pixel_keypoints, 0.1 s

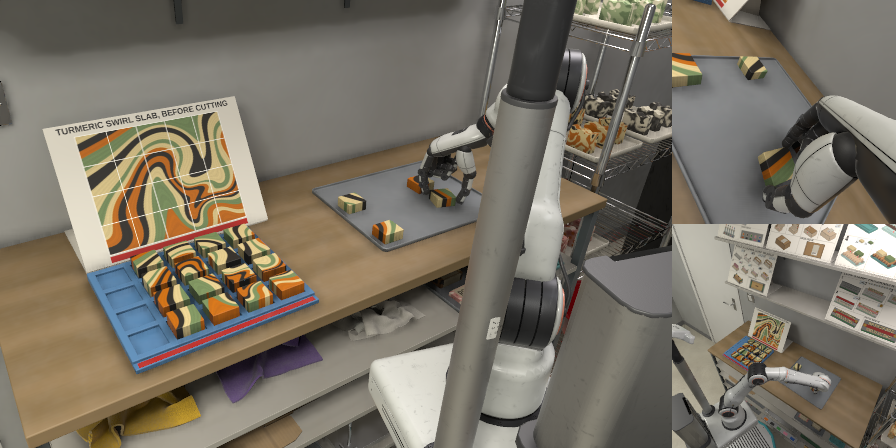R 275 -81 1487, -4 86 51, -88 -27 39, 44, tips 21 22 177, 21 113 179, 9 62 105, -14 57 94, -30 56 85. Base. Camera 724, 4 -85 -52

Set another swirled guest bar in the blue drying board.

R612387500614455503597448498t501504500i501494500m500500496r500500496l501500496 B500500500
